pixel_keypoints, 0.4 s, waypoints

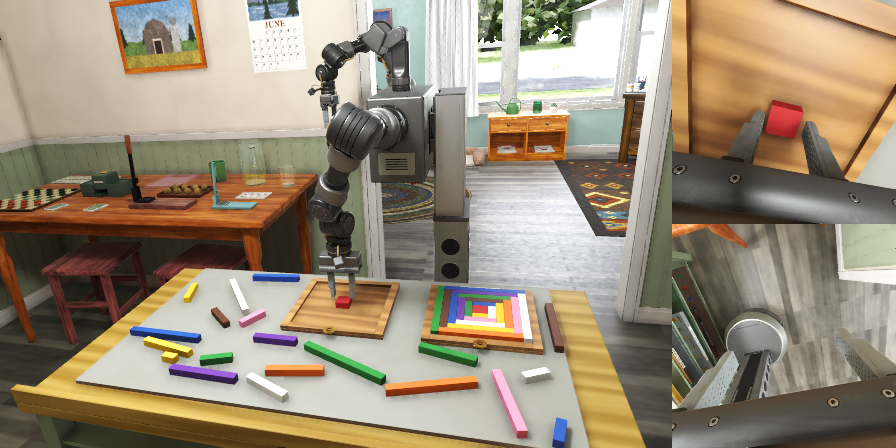R -22 -438 2062, 8 93 35, 28 -36 89, 110. L 19 192 1333, 8 93 35, -97 -2 26, 44. Base. Camera 711, -8 -93 -35

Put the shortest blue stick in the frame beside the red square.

R492305500 L499556453494619445513614465 B500500500
